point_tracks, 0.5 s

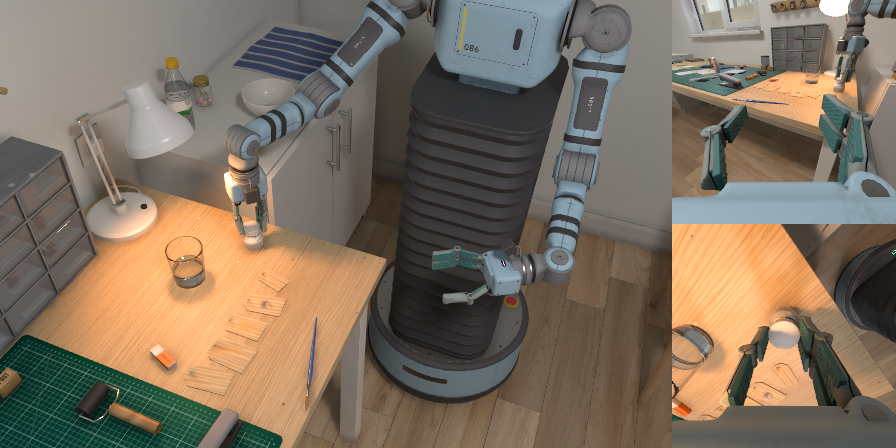R -197 0 1508, 0 73 68, 91 -28 31, 37. L 216 110 1315, -99 11 -2, -9 -68 73, 91. Camera 1846, 0 -73 -68
0: (245.2, 182.6, 1.426)
1: (238.0, 226.3, 1.499)
2: (261.5, 219.3, 1.517)
10: (501.0, 271.2, 1.318)
11: (436.5, 258.0, 1.355)
12: (448.1, 298.8, 1.275)

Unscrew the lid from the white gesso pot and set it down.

0: (245.6, 185.8, 1.433)
1: (248.6, 232.6, 1.497)
2: (251.8, 218.6, 1.532)
10: (500.1, 271.8, 1.317)
11: (435.6, 258.6, 1.355)
12: (447.1, 299.5, 1.274)
